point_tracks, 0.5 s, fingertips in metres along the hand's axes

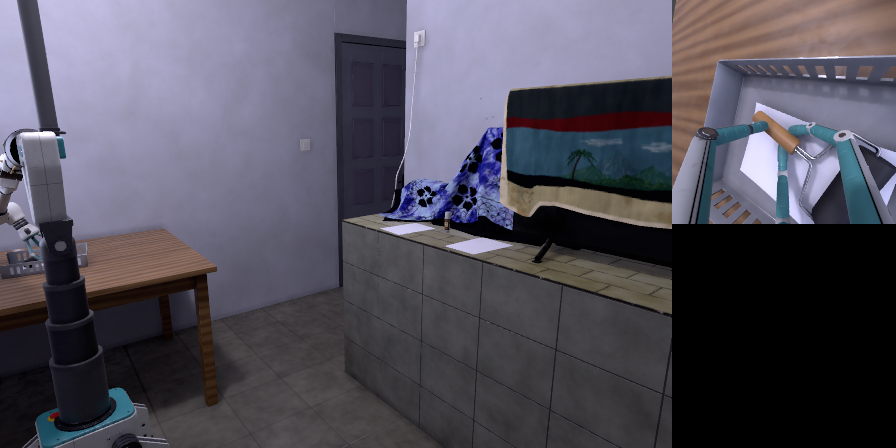R -1373 177 2138, 54 80 26, -83 56 -1, 31, tips 0 -34 200, 15 6 199, -15 6 199. Base. Camera 1403, -2 -97 -22
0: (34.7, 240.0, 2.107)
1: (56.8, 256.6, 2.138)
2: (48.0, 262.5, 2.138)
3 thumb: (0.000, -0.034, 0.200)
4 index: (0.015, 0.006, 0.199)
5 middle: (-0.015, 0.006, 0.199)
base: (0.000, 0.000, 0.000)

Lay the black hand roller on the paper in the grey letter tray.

0: (35.1, 241.4, 2.108)
1: (55.8, 258.9, 2.140)
2: (49.5, 263.0, 2.140)
3 thumb: (0.000, -0.031, 0.200)
4 index: (-0.004, 0.000, 0.192)
5 middle: (0.004, 0.000, 0.193)
